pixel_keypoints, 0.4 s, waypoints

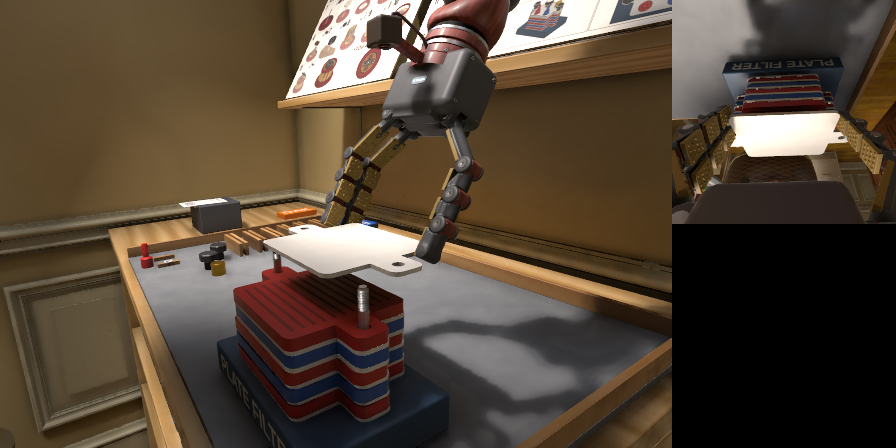R 39 13 385, -39 92 -6, 53 17 -83, 119. Camera 252, -4 -97 -23

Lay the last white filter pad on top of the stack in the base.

R564353463479511463564558461
